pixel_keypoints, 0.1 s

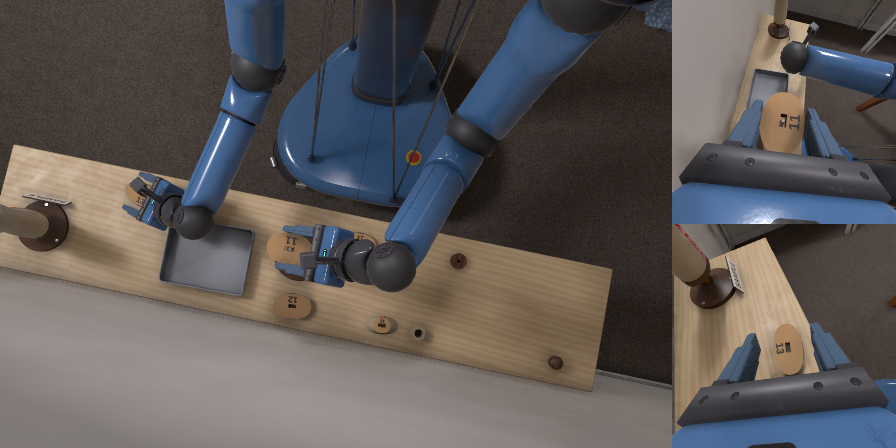R -428 -67 1328, -69 -27 67, 43 -90 7, 68. L -83 43 1073, -75 -10 66, 21 -98 8, 55. Base. Camera 1389, 0 -9 -100

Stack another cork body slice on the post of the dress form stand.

R331473500 L503550521457512518450560519 B500500500
